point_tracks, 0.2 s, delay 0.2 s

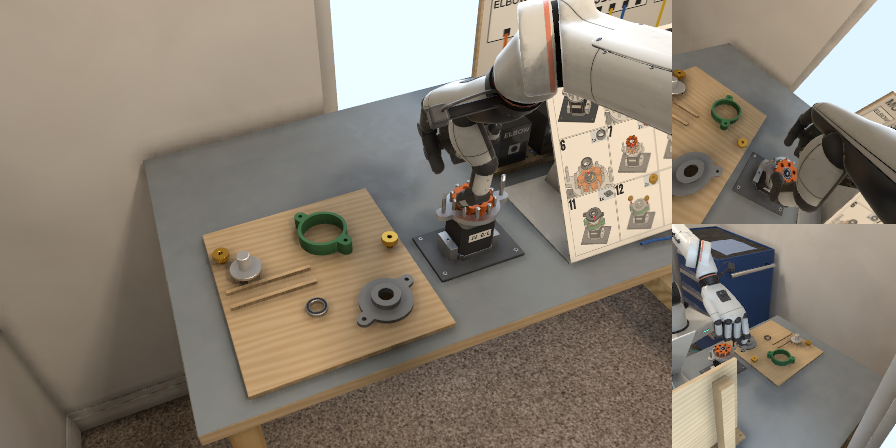R 159 -56 793, 7 73 68, -34 -62 71, 34, tips 22 28 166, 22 104 165, 9 62 105, -14 57 94, -30 56 84. Camera 635, -7 -74 -67
0: (455.5, 107.7, 0.711)
1: (459.0, 193.8, 0.774)
2: (440.5, 171.6, 0.812)
3: (0.022, 0.028, 0.166)
4: (0.022, 0.104, 0.165)
5: (0.009, 0.062, 0.105)
6: (-0.014, 0.057, 0.094)
7: (-0.030, 0.056, 0.084)

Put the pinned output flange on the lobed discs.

0: (378.2, 114.1, 0.703)
1: (385.2, 197.0, 0.772)
2: (374.7, 181.7, 0.798)
3: (0.024, 0.038, 0.154)
4: (0.024, 0.094, 0.155)
6: (-0.014, 0.057, 0.093)
7: (-0.030, 0.056, 0.083)
